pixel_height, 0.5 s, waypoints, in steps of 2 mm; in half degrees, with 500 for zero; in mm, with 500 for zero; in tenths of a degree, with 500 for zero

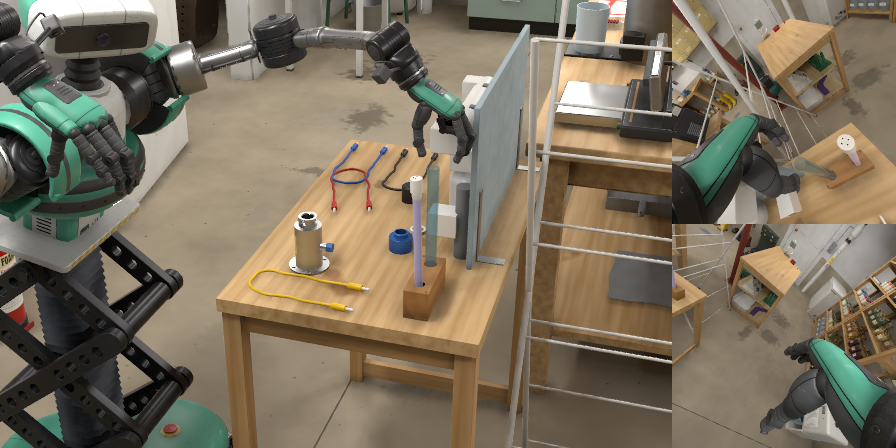R -331 525 1156, 0 100 0, 94 0 -33, 96, tips 15 -12 123, 21 106 124, 4 106 125, -13 107 122, -28 104 102. L 179 707 1629, 1 100 -1, -94 1 33, 52, tips 15 -13 124, 23 -80 125, 6 -80 125, -10 -40 66, -21 -39 60. Base. Camera 1760, -1 46 89, 100 2 0

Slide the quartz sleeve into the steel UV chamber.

R090174617 L435154524500500500490t500495500i500504500m500504500r500500500l500500500 B500500500
